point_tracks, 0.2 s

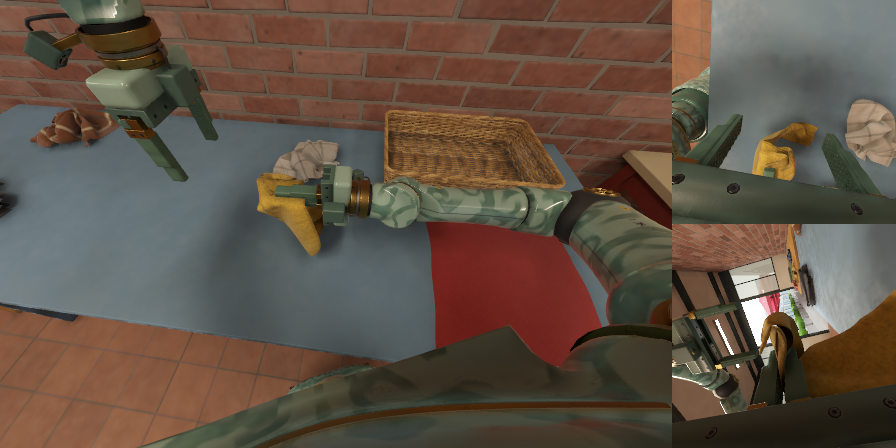R -95 -53 404, -100 -7 4, -1 59 81, 5. L -220 -113 348, 0 58 81, 14 -81 58, 90. Base. Head -15 55. Camera 500, 0 -57 -82
0: (348.7, 197.8, 0.399)
1: (280.9, 188.6, 0.394)
2: (283.4, 198.2, 0.414)
10: (137.4, 59.2, 0.250)
11: (209.5, 129.9, 0.379)
12: (173.8, 174.3, 0.316)
base: (0.000, 0.000, 0.000)
head: (-0.263, 0.958)

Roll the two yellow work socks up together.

0: (348.6, 197.7, 0.399)
1: (281.6, 188.4, 0.398)
2: (282.7, 198.4, 0.410)
10: (137.7, 59.6, 0.250)
11: (209.6, 130.2, 0.379)
12: (173.9, 174.6, 0.316)
